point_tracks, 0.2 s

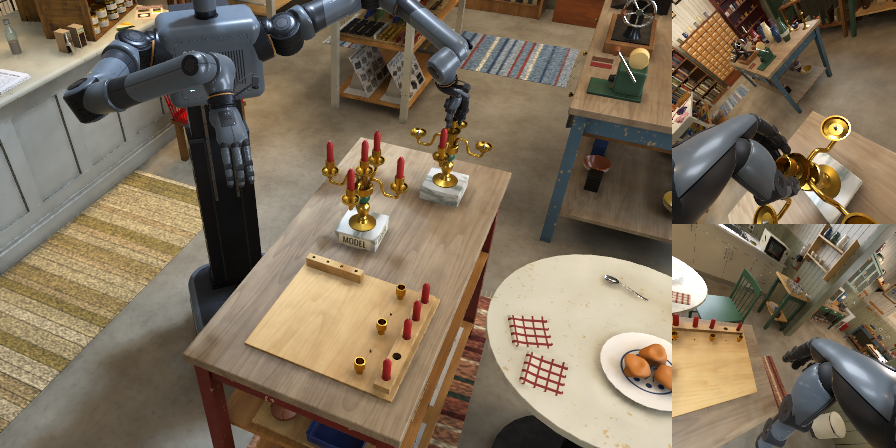R -222 -136 1404, 0 78 63, 31 60 -74, 96, tips 17 -13 122, 29 106 123, 6 107 125, -18 107 121. L 363 -318 1862, -8 83 55, -65 37 -66, 34, tips 17 -22 123, 26 -72 125, 6 -72 125, -13 -42 60. Base. Camera 1205, 0 -78 -63
0: (234.1, 118.8, 1.328)
1: (234.9, 151.7, 1.446)
2: (244.6, 178.1, 1.361)
3: (0.017, -0.013, 0.122)
4: (0.029, 0.106, 0.123)
5: (0.006, 0.107, 0.125)
6: (-0.018, 0.107, 0.121)
10: (460.3, 82.8, 1.796)
11: (448.0, 122.3, 1.844)
12: (457.2, 117.8, 1.880)
13: (0.017, -0.022, 0.123)
14: (0.026, -0.072, 0.125)
15: (0.006, -0.072, 0.125)
16: (-0.013, -0.042, 0.060)
base: (0.000, 0.000, 0.000)

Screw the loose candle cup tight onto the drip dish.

0: (234.3, 118.7, 1.328)
1: (235.0, 151.6, 1.447)
2: (244.7, 178.0, 1.361)
10: (458.1, 81.3, 1.808)
11: (451.8, 122.6, 1.840)
12: (453.4, 117.2, 1.888)
13: (0.017, -0.021, 0.123)
14: (0.026, -0.073, 0.125)
15: (0.006, -0.073, 0.125)
16: (-0.013, -0.041, 0.065)
